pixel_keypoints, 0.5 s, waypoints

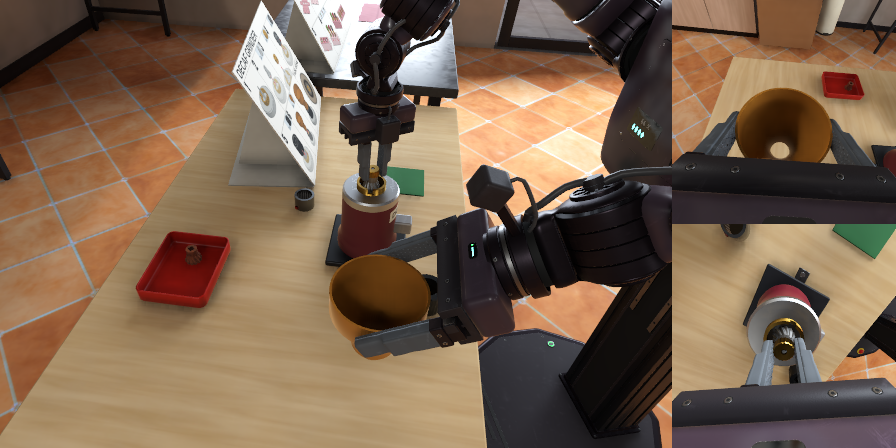R 63 -91 802, -2 75 66, 91 -26 31, 23. L 39 73 458, -83 32 45, 15 -66 74, 94. Base. Camera 641, 2 -75 -67

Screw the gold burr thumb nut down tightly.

R540321501531413516540420486 L661557501543551496535680504 B500500500
